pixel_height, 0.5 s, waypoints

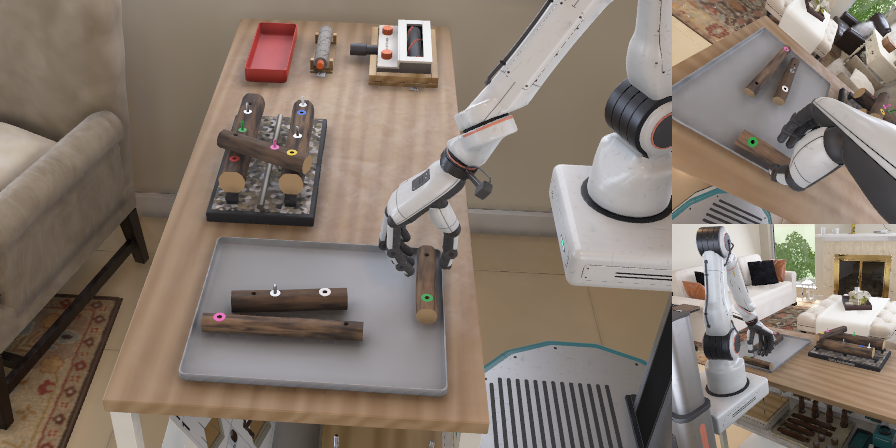R 179 996 1220, 21 98 -2, -97 22 8, 44, tips 22 34 177, 30 99 178, 6 100 178, -18 101 173, -39 103 155. Base. Camera 1072, 1 60 80, 100 -2 0

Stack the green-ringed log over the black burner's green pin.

R425278035501500500501t500500500i500500500m500501500r500500500l500500500 B500500500
